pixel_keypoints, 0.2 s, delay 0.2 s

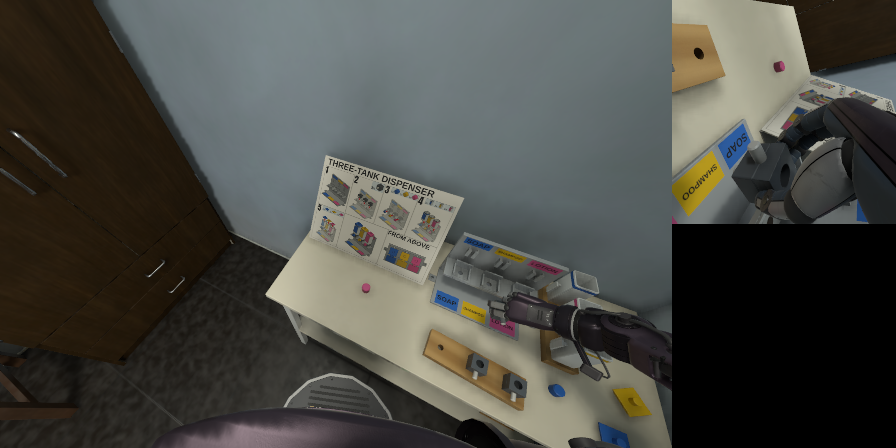R 408 210 584, 11 18 98, -96 -23 15, 30, tips 13 18 104, 20 61 105, 5 61 105, -8 35 47, -18 35 43. Base. Head 7 52. Camera 730, 0 -61 -79

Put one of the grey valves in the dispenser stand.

R723616535699608523683599526t502526492i499486497m500486495r500499501l500500500
